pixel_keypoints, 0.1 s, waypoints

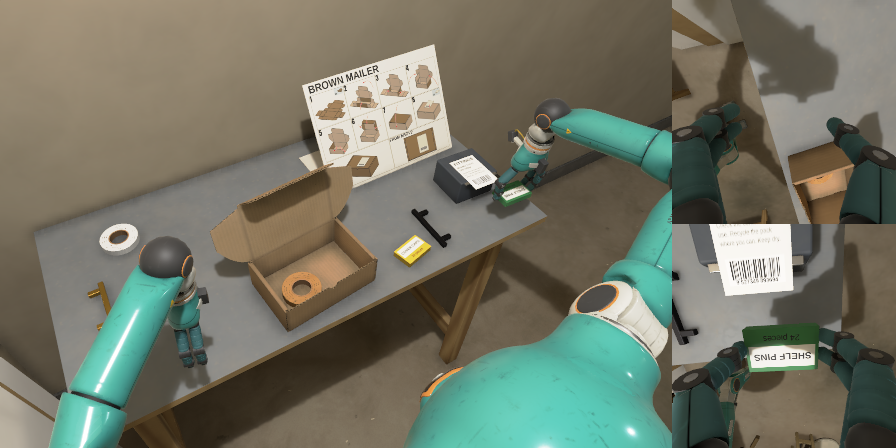R 440 -86 1216, -6 61 79, 90 -31 31, 75, tips 0 -49 146, 12 43 147, -12 43 146. L -262 196 894, -6 61 79, -26 -77 58, 96, tips 0 57 146, 12 -56 147, -12 -56 147. Base. Camera 930, 1 -68 -74

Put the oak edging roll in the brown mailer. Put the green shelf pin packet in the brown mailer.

R679399488649458491675444487t500516499i500487499m500487499 L345610500355623494360696506t500487500i500511500m500511500 B500500500
